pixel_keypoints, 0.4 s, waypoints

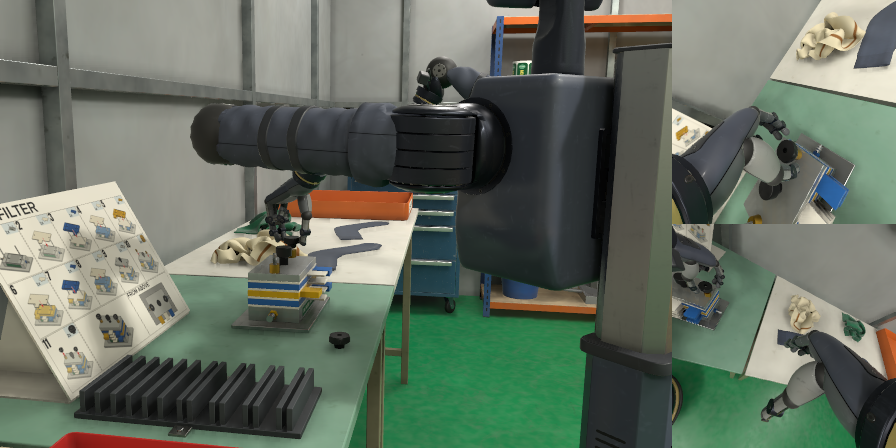R 162 -147 1500, 9 100 0, -91 9 40, 96, tips 15 -12 123, 21 106 124, 4 106 125, -13 107 122, -28 104 102. L -94 27 1334, -1 99 17, 77 11 -63, 47, tips 15 -16 124, 23 -77 126, 6 -77 125, -10 -40 63, -21 -39 56. Base. Camera 398, 1 -99 -17

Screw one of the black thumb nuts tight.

R562330499591401499544410500t500500500 L455432506466520507445514504t500500500i500501500m500500500r500500504l500500504
